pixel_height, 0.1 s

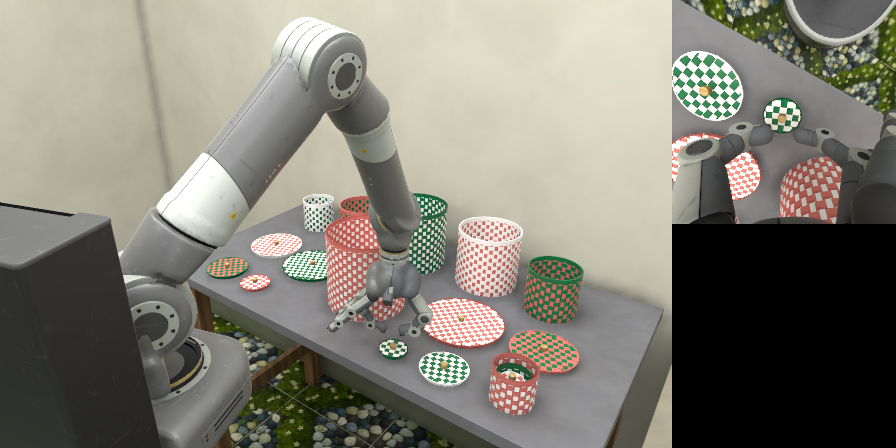R 103 664 917, 0 100 0, -96 0 27, 24, tips 0 -25 158, 30 125 157, 0 22 160, -30 122 159. Base. Camera 718, -1 41 91, 100 3 0

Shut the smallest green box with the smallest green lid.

R391333047500500500501t500501500i500501500m500500500r500503497
